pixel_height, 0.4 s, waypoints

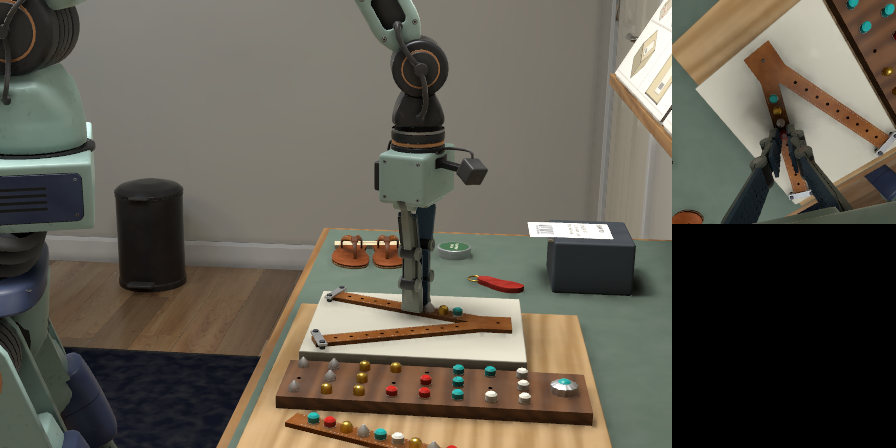R 100 441 1256, 1 100 0, -47 0 -88, 11. Base. Camera 498, 0 27 96, 100 0 0

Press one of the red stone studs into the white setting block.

R415292057500499501510 B499501500
